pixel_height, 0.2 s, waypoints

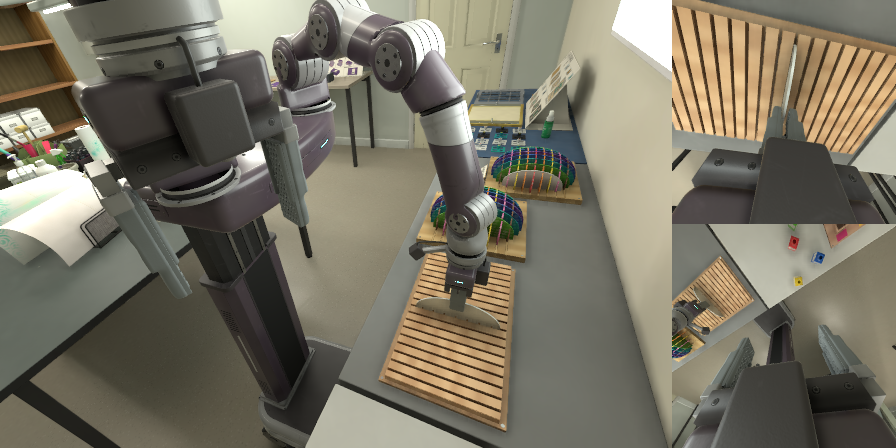R -94 137 189, 0 100 1, -75 0 -66, 94. L 187 539 434, 0 100 0, -45 0 -89, 10. Base. Camera 613, -8 58 81, 99 13 0

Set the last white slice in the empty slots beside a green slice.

R238237476 L457302070500500500501 B500499500
